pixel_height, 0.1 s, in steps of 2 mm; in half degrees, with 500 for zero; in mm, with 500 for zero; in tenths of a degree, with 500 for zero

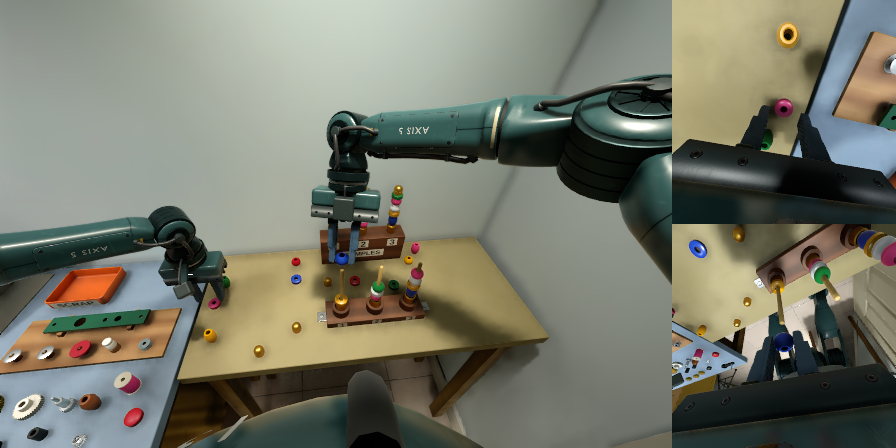R 12 345 313, -6 91 -40, 99 0 -16, 24. L -291 508 338, 0 100 0, -99 0 -11, 38. Base. Camera 1329, 0 65 76, 100 0 0

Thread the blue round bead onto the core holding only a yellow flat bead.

R342257489500500500494 L209295409 B500500500
